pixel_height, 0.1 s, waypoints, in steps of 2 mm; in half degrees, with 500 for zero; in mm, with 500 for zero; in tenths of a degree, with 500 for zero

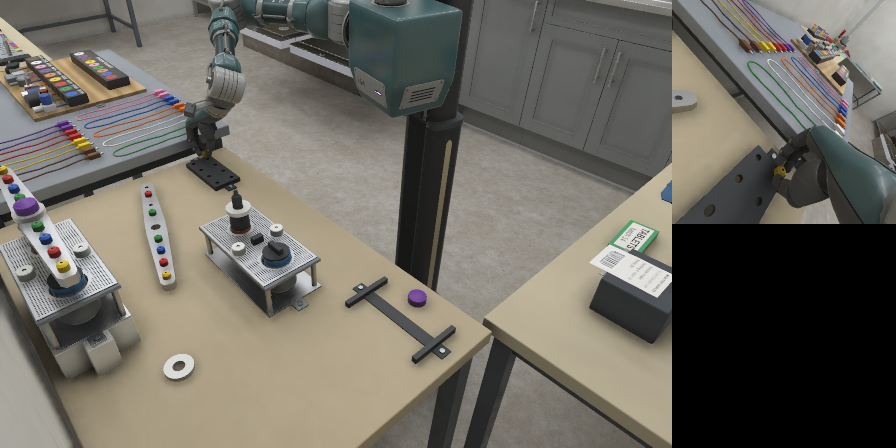R -343 623 1139, 2 100 1, -82 1 57, 9, tips 16 37 123, 23 62 125, 6 61 125, -10 43 56, -22 42 50. Base. Camera 1458, -1 60 80, 100 1 0

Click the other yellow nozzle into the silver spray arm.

R199149422499499499491t499504499i500500501m500498500r500499500l501499501 B500500500
